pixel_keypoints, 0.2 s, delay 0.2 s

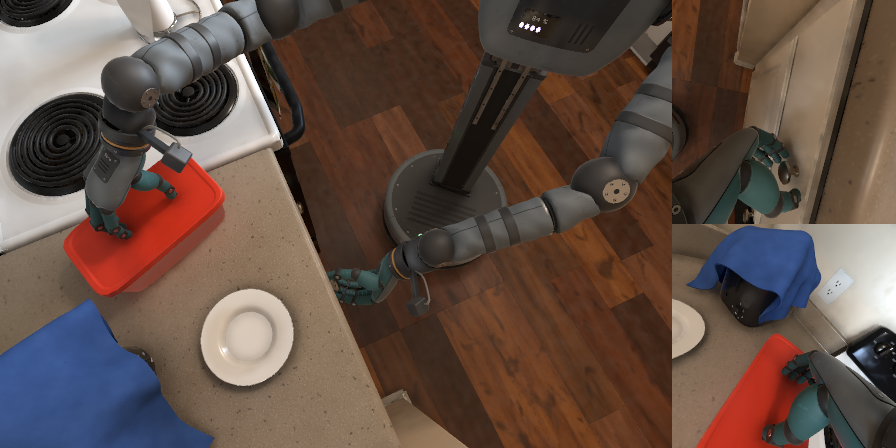R -300 -20 629, 4 34 94, -72 66 -21, 75, tips 15 2 125, 21 92 126, 4 92 125, -12 93 122, -27 93 108. L -1 119 772, -96 -1 29, -21 -66 -72, 46, tips 15 -16 124, 21 -77 126, 4 -77 125, -12 -78 122, -27 -80 109. Camera 845, -5 -33 -94

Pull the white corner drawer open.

R269432511338451510287513508t500500500i500500500m500500500r500500500l500500500 L560594500496577505502601497t500495500i500505500m500505500r500505500l500505500
